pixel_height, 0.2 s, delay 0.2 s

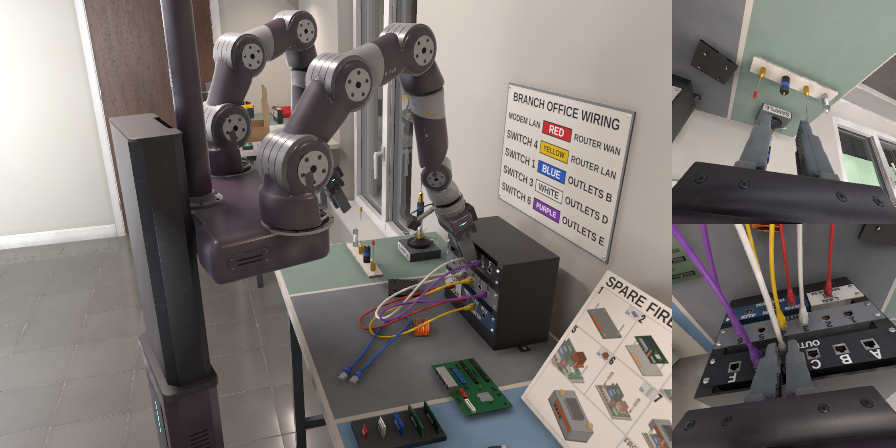R 292 542 1138, 39 92 10, -24 0 97, 12. L 5 526 1440, 43 87 25, -49 0 87, 32. Base. Camera 735, -1 38 93, 100 2 0

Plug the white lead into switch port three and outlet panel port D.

R469253194500500500488 L341204209 B500500500
